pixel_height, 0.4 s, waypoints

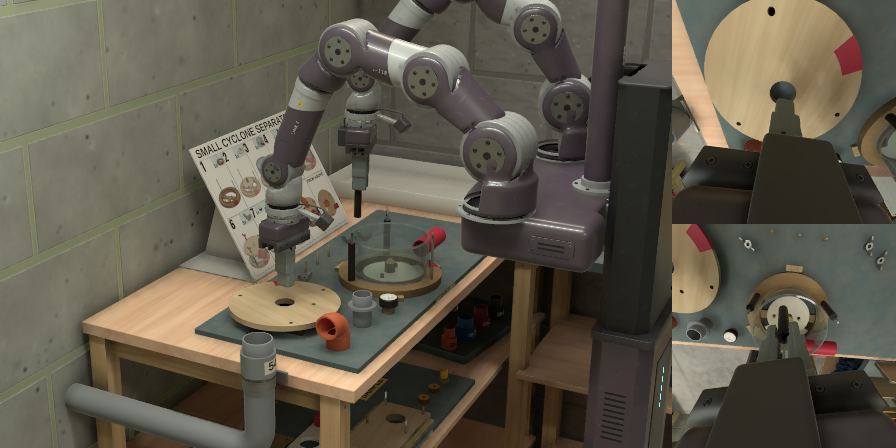R 49 657 2091, -2 100 0, 19 0 98, 14. L -96 787 1888, 1 100 0, 62 0 79, 0. Base. Camera 876, 0 34 94, 100 0 0

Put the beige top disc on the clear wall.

R435187226499533498486 L285278089500500500500 B500500500
